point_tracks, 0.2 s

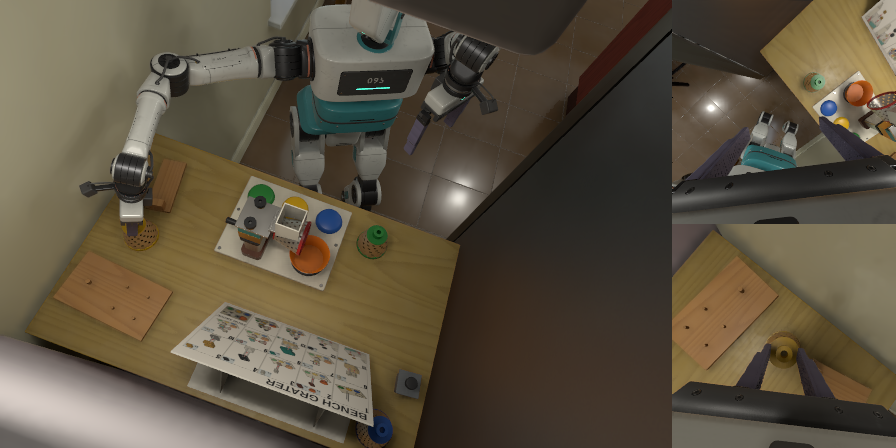R -527 -5 1117, -38 42 83, -19 -91 37, 48. L 223 -213 1022, -13 40 91, -76 54 -35, 128. Base. Camera 1171, 13 -40 -91
0: (130.5, 199.6, 1.018)
1: (131.4, 233.1, 1.104)
2: (131.1, 209.3, 1.130)
10: (447.9, 99.8, 0.913)
11: (407.3, 148.3, 0.996)
12: (450.1, 118.9, 1.048)
base: (0.000, 0.000, 0.000)

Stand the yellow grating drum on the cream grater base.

0: (130.5, 199.6, 1.018)
1: (131.3, 227.4, 1.110)
2: (131.1, 214.8, 1.124)
